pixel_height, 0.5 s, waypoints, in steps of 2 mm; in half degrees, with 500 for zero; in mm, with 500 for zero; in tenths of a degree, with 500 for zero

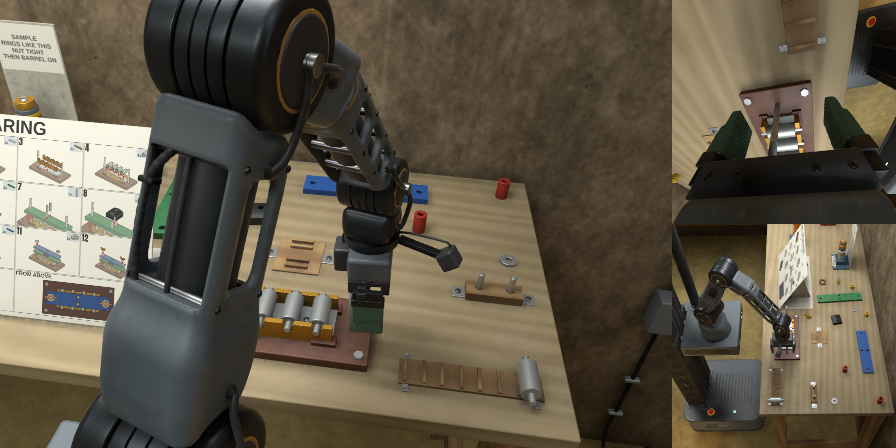R 67 569 591, 6 100 -1, -13 0 -99, 90. Base. Camera 1522, 2 60 80, 100 -3 0

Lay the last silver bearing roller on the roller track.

R511334472502500522504 B500500500
